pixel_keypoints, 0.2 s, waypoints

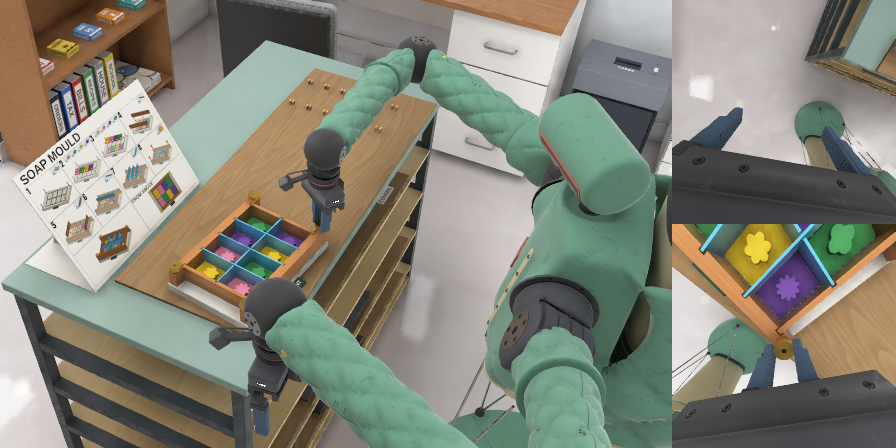R -33 -4 1757, -5 73 68, -51 -61 61, 25. L -92 269 1210, -4 73 68, 32 -64 70, 110. Base. Camera 1289, 5 -73 -68

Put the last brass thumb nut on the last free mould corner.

R486436501486501505483493497 L440683500456707500425805500 B500500500
